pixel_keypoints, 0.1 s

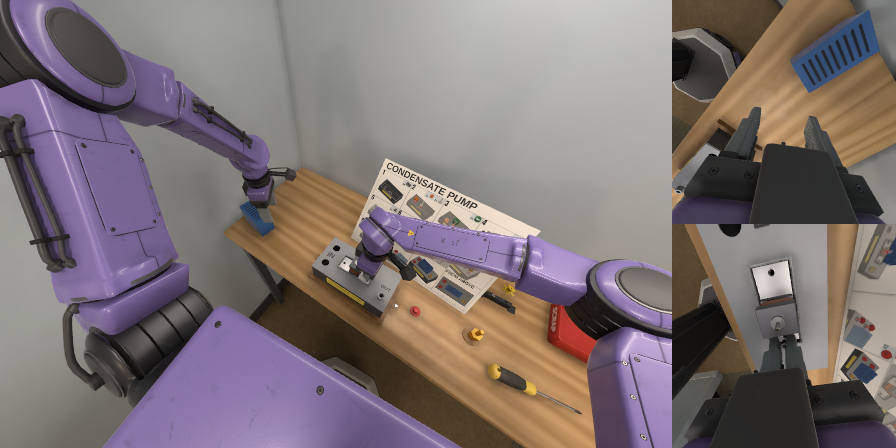R 95 137 621, 1 61 79, 57 -66 50, 10. L -208 -43 704, 0 60 80, 0 -80 60, 60. Base. Camera 688, 0 -60 -80

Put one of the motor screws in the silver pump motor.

R538540506531577509534569501 L423436499 B500500500
